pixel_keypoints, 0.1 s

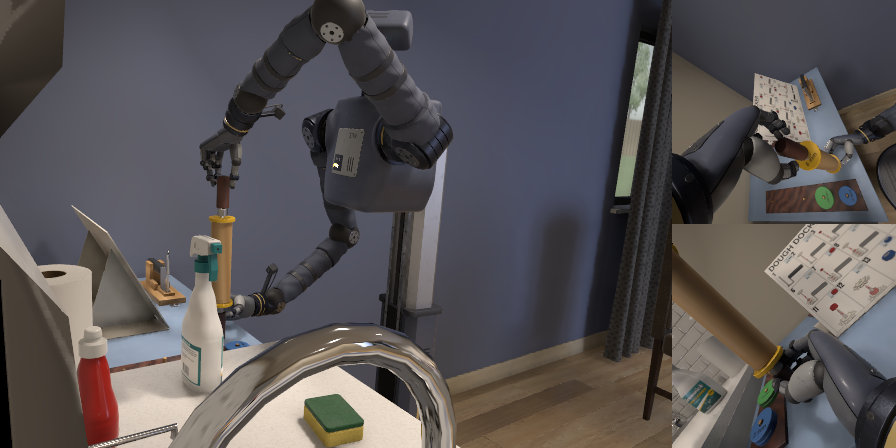R -285 220 1343, -5 20 -98, -97 -22 0, 22, tips 15 28 124, 21 65 126, 6 66 126, -11 64 121, -28 61 109. L -264 -100 1282, -6 98 17, 75 16 -64, 43, tips 15 -17 124, 24 -76 125, 7 -76 125, -10 -41 65, -22 -40 59. Base. Camera 535, 7 -98 -17

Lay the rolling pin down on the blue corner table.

R396609501390636501379632501t501529489i499481493m500493498r500497499 L389359500399438506377433495t500500500m500500500r500501501l501500501 B500500500
